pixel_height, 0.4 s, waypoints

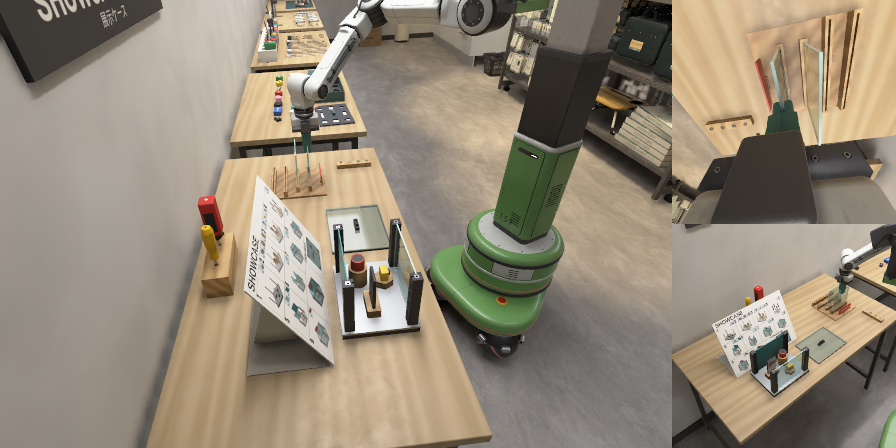R -129 618 1290, 0 100 0, -99 0 -12, 3. Base. Camera 768, -2 60 80, 100 4 0

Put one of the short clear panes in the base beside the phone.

R306144162500500500497 B500500500
